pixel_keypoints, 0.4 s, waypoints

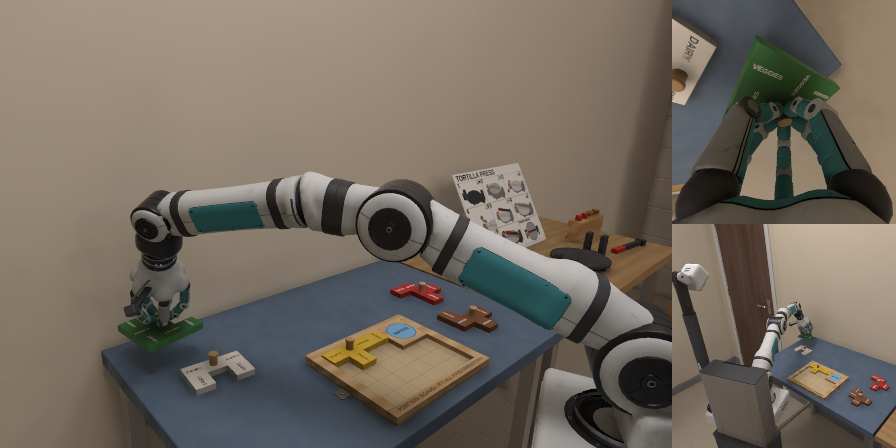R -350 180 974, -21 77 60, -41 -63 66, 13, tips 0 -14 146, 13 -5 146, 9 12 146, -8 11 146, -12 -4 146. Base. Camera 561, 3 -96 -29

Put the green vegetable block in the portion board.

R406557506396629502390620490t500515491i477509483m486481485r514482486l521508484 B500500500
